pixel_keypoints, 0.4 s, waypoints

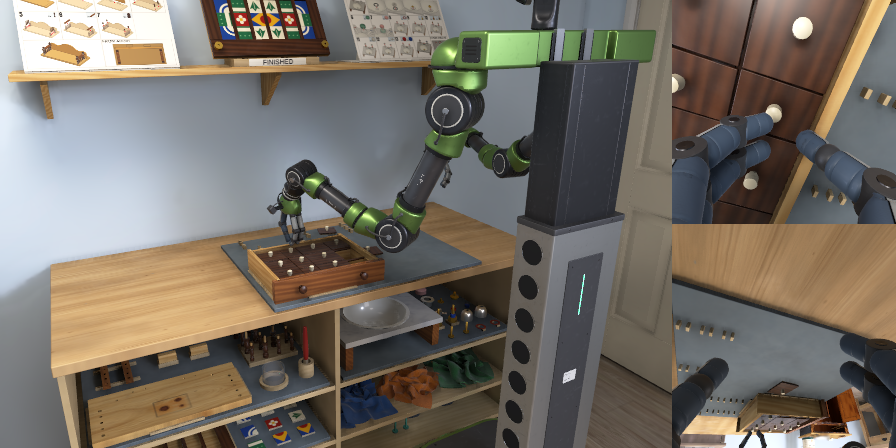R 383 -170 2171, -27 96 -11, 83 17 -54, 83, tips 0 -51 146, 12 49 147, -12 50 146. L -145 47 1758, 2 95 31, -64 -22 74, 18, tips 0 18 146, 12 -17 147, -12 -17 147. Base. Camera 723, -1 -95 -32

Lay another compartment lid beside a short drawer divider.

R602393500582433502607438499t500500500i500500500m500501501 L470451577468497579474503573t500500500i500500500m500500500 B500500500
